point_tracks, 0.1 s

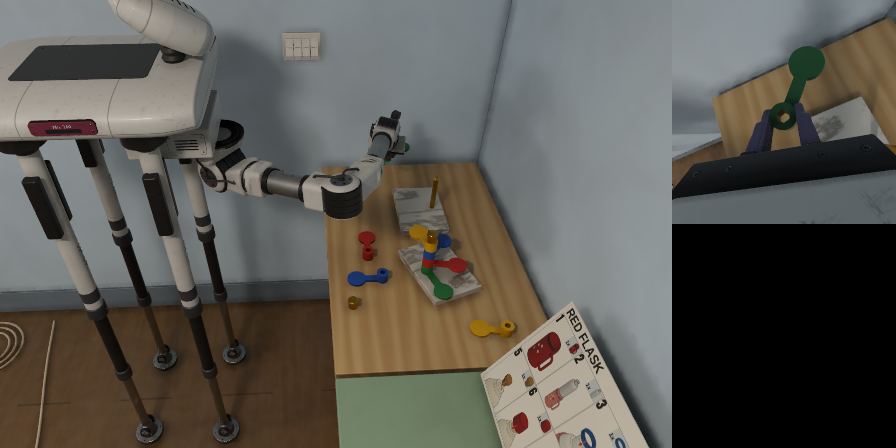R 166 -230 1731, 9 18 98, 99 10 -11, 30. Base. Camera 1124, 0 -76 -65
0: (385.9, 140.5, 1.613)
1: (378.1, 151.9, 1.733)
2: (393.5, 153.2, 1.728)
base: (0.000, 0.000, 0.000)

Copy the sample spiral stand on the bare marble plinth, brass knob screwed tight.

0: (403.2, 142.3, 1.570)
1: (392.5, 154.5, 1.687)
2: (398.7, 154.2, 1.688)
